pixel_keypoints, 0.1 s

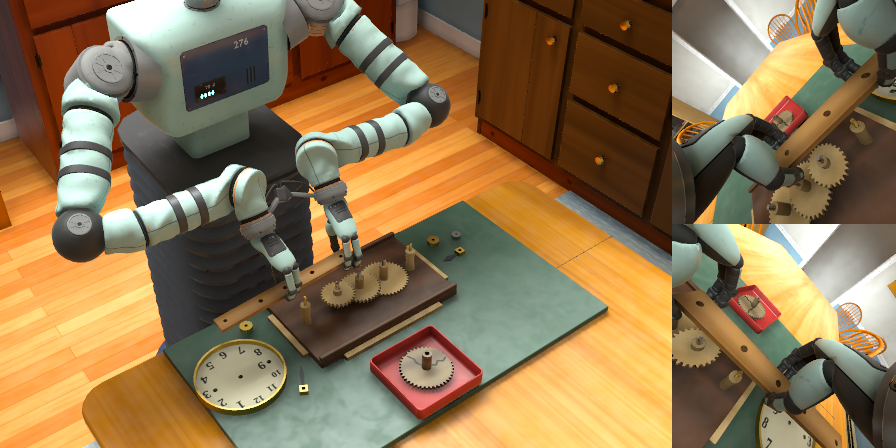R -92 115 1627, 4 76 65, 58 51 -63, 27, tips 12 19 104, 18 58 105, 3 59 105. L 14 66 1690, 4 81 59, -55 -47 69, 27, tips 13 -20 104, 20 -59 105, 5 -59 106. Base. Camera 1264, -3 -77 -63

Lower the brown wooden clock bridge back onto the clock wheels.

R468500515467567510476581516t501512497i500491498m500496499 L522449508517515510531536507t500501500i500499500m500499500 B500500500
